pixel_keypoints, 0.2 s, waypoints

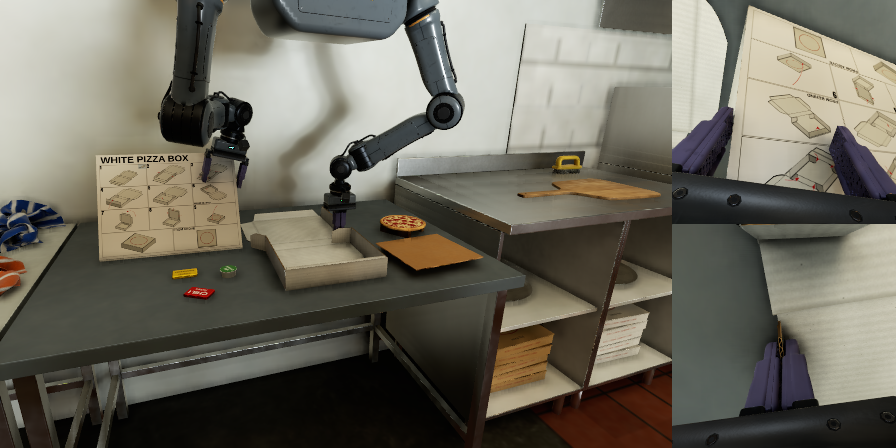R 9 18 1368, -3 95 31, -93 9 -36, 6. L -343 -131 1240, -28 92 26, -86 -12 -50, 94. Base. Camera 461, 2 -95 -31

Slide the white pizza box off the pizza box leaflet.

R503455500504507499500508501 L390377495363430496398440493 B500500500
